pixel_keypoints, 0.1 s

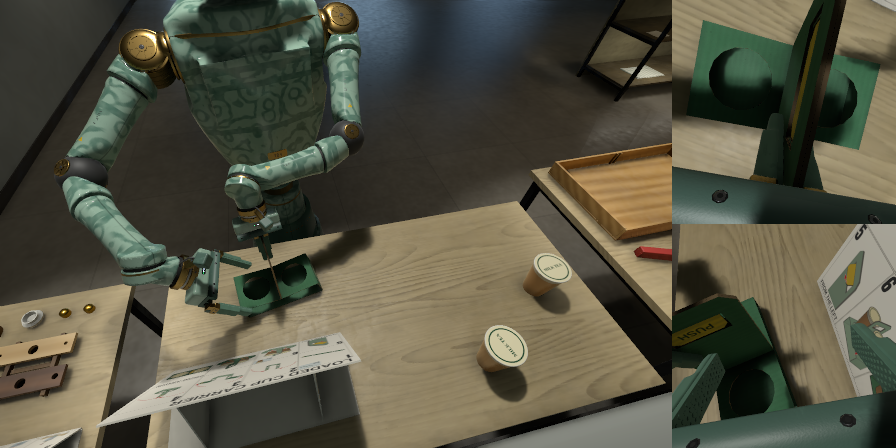R -206 143 710, 73 33 60, 18 75 -63, 110. L -185 81 839, 14 84 52, -92 30 -23, 4. Base. Camera 826, -1 -64 -77

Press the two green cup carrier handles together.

R360572503412556503413630503 L422490515428548513440543515 B500500500
